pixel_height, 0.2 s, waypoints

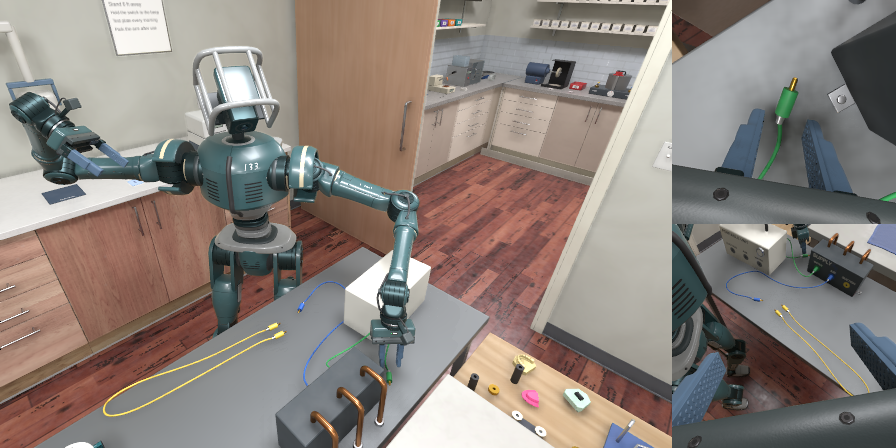R -555 376 863, 77 62 -12, 3 -22 -97, 110. L 168 844 660, 1 97 -23, -100 0 -4, 34. Base. Camera 899, 1 53 85, 100 -2 0

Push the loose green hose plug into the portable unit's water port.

R109165522 L389361052499500500500 B500500500
